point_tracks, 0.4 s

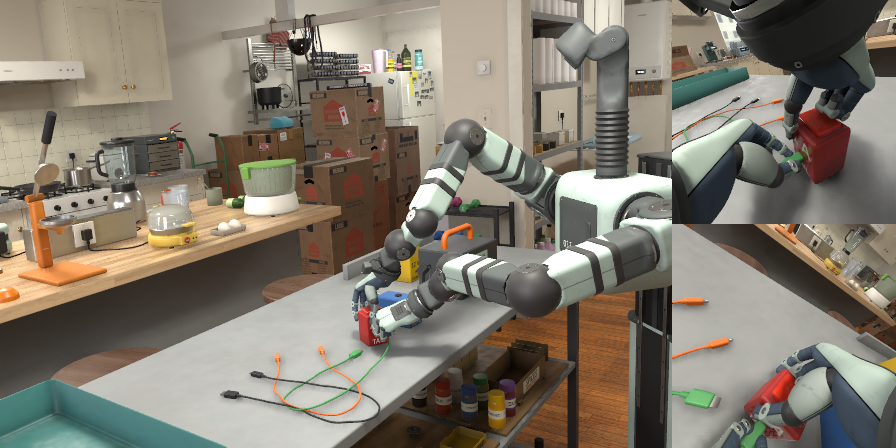R 65 217 1487, -8 100 -1, -52 -4 85, 34, tips 15 4 104, 17 62 105, 5 39 52, -8 36 47. L 105 246 1454, -18 66 73, 93 -11 34, 1, tips 14 -31 104, 13 -50 106, 5 -38 53, -9 -36 47. Base. Camera 573, -7 -98 -20
0: (367.6, 265.0, 1.488)
1: (370.0, 318.8, 1.464)
2: (356.9, 315.1, 1.510)
3: (0.015, 0.004, 0.104)
4: (0.017, 0.062, 0.105)
5: (0.005, 0.039, 0.052)
6: (-0.008, 0.036, 0.047)
10: (394.7, 301.4, 1.367)
11: (385.7, 331.3, 1.457)
12: (377.3, 332.8, 1.450)
13: (0.014, -0.031, 0.104)
14: (0.013, -0.050, 0.106)
15: (0.005, -0.038, 0.053)
16: (-0.009, -0.036, 0.047)
base: (0.000, 0.000, 0.000)

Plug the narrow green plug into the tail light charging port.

0: (367.5, 270.0, 1.491)
1: (368.4, 323.1, 1.474)
2: (360.1, 320.9, 1.503)
3: (0.014, 0.029, 0.102)
4: (0.016, 0.042, 0.099)
5: (0.005, 0.038, 0.053)
10: (393.6, 302.6, 1.363)
11: (384.8, 332.3, 1.454)
12: (376.6, 333.7, 1.447)
13: (0.019, -0.052, 0.095)
14: (0.018, -0.025, 0.094)
